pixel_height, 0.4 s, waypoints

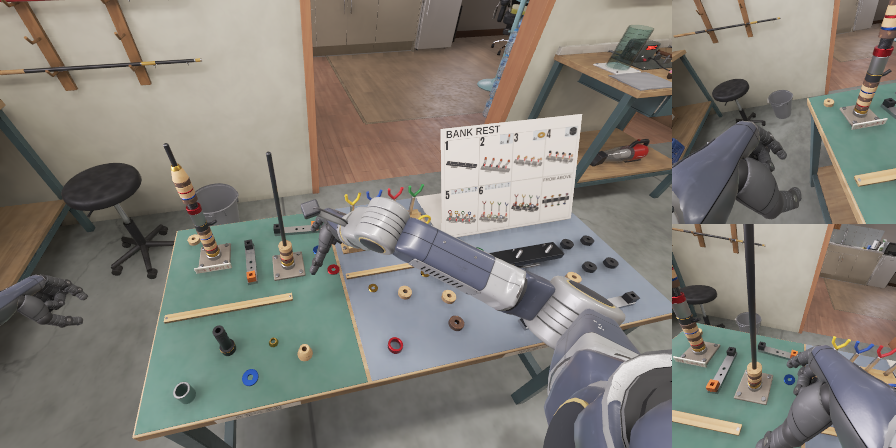R -46 504 431, -47 88 -2, -4 0 100, 71, tips 16 -11 123, 15 105 124, 6 44 74, -10 40 66, -22 39 59. L -511 548 310, 43 88 17, 38 0 -93, 26, tips 15 -18 124, 15 -75 125, 7 -43 74, -10 -40 66, -22 -39 59. Base. Head -12 45. Camera 652, 0 71 70, 100 0 0

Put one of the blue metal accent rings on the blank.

R315242113504477485468t500524489i501476488m500500499r500501499l500500500 L107320095500474500501t500500500i500499500m500500499r500500500l500500500 B500500500
